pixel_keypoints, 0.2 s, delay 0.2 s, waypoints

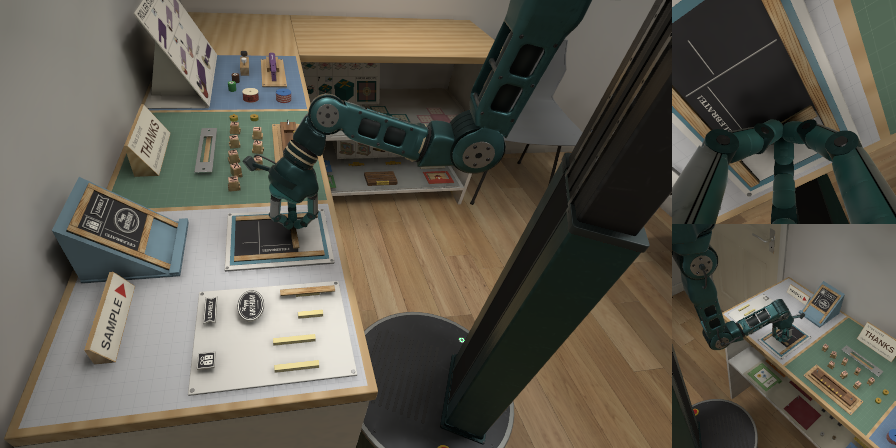R -89 -7 835, -9 67 74, 77 -43 47, 1, tips 0 -10 153, 6 3 152, -9 5 153. Base. Camera 1456, 7 -73 -68

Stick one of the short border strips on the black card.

R457432505453498507460493503t500505498i497499498m506496496 B500500500
